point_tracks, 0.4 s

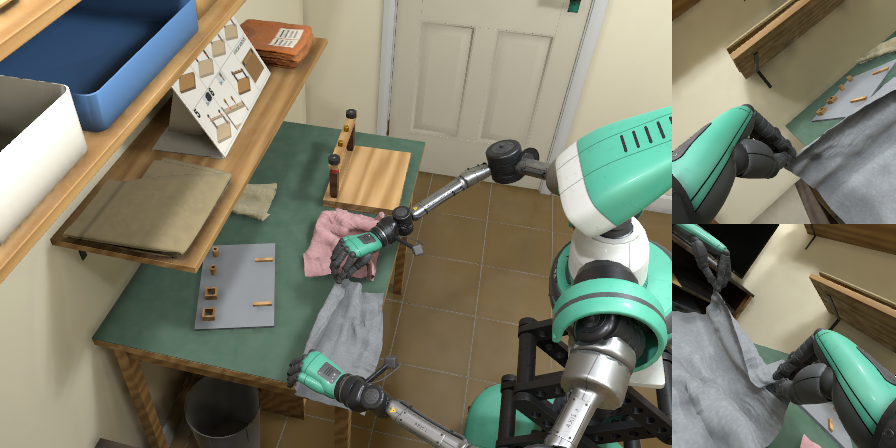R 12 138 1623, -54 81 25, -63 -19 -75, 0, tips 13 39 125, 20 51 126, 4 49 125, -13 47 122, -28 49 110. L -76 324 1390, -51 35 79, 64 76 8, 0, tips 12 -45 124, 21 -49 125, 4 -50 127, -13 -47 122, -28 -49 110. Base. Camera 1286, 0 -74 -67
0: (365.6, 239.4, 1.594)
1: (342.1, 277.8, 1.631)
2: (337.2, 276.8, 1.616)
3: (0.013, 0.039, 0.125)
4: (0.020, 0.051, 0.126)
5: (0.004, 0.049, 0.125)
6: (-0.013, 0.047, 0.122)
7: (-0.028, 0.049, 0.110)
10: (327.9, 362.1, 1.296)
11: (303.1, 375.3, 1.391)
12: (297.2, 368.4, 1.389)
13: (0.012, -0.045, 0.124)
14: (0.021, -0.049, 0.125)
15: (0.004, -0.050, 0.127)
16: (-0.013, -0.047, 0.122)
17: (-0.028, -0.049, 0.110)
base: (0.000, 0.000, 0.000)

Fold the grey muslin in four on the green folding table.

0: (373.2, 242.0, 1.597)
1: (349.7, 280.3, 1.634)
2: (344.8, 279.3, 1.619)
3: (0.016, 0.061, 0.117)
4: (0.019, 0.038, 0.121)
5: (0.004, 0.044, 0.123)
7: (-0.028, 0.050, 0.110)
10: (343.0, 365.0, 1.298)
11: (317.2, 377.9, 1.393)
12: (311.3, 371.1, 1.391)
13: (0.017, -0.060, 0.117)
14: (0.020, -0.039, 0.121)
15: (0.005, -0.042, 0.122)
17: (-0.028, -0.050, 0.110)
